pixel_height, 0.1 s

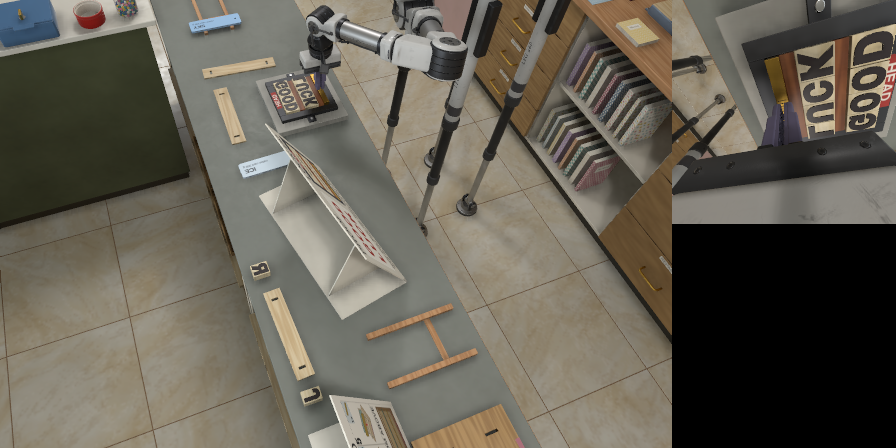R -3 1158 1230, 0 100 0, -93 -1 -36, 3. Base. Camera 1212, 3 84 53, 100 -4 0

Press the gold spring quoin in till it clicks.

R319087042500500500503 B500500500
